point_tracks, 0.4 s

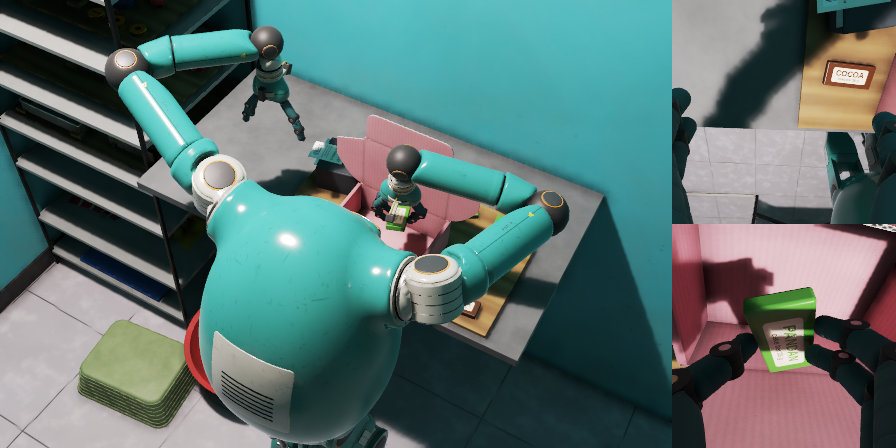R 143 -19 1873, 2 46 89, -95 -26 16, 37, tips 0 -28 146, 12 29 146, -12 23 146. L -146 -236 1938, 1 66 75, 85 39 -35, 126, tips 0 75 145, 12 -74 147, -12 -74 147. Base. Camera 2354, 0 -66 -75
0: (400.1, 188.8, 1.767)
1: (409.5, 218.0, 1.869)
2: (385.7, 211.5, 1.878)
3: (0.000, -0.028, 0.146)
4: (0.012, 0.029, 0.146)
5: (-0.012, 0.023, 0.146)
10: (269.8, 83.4, 1.847)
11: (299.3, 134.0, 1.912)
12: (248.1, 112.8, 1.963)
13: (0.000, 0.075, 0.145)
14: (0.012, -0.074, 0.147)
15: (-0.012, -0.074, 0.147)
base: (0.000, 0.000, 0.000)

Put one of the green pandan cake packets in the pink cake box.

0: (371.2, 191.4, 1.816)
1: (380.2, 220.5, 1.916)
2: (364.7, 213.2, 1.928)
3: (0.000, -0.022, 0.145)
4: (0.012, 0.022, 0.145)
5: (-0.012, 0.022, 0.146)
10: (269.6, 83.4, 1.847)
11: (299.2, 134.0, 1.912)
12: (248.0, 112.9, 1.963)
